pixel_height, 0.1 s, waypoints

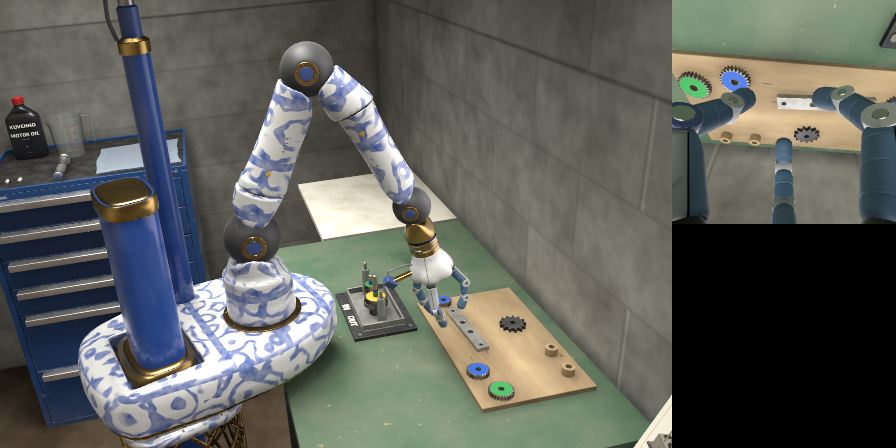R 172 765 1189, 25 97 2, 24 -8 97, 57, tips 0 -36 147, 32 18 147, -32 18 147. Base. Camera 891, -3 42 91, 100 7 0

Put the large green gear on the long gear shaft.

R476343094501501500501t500500500i499500500m500500500 B501500500
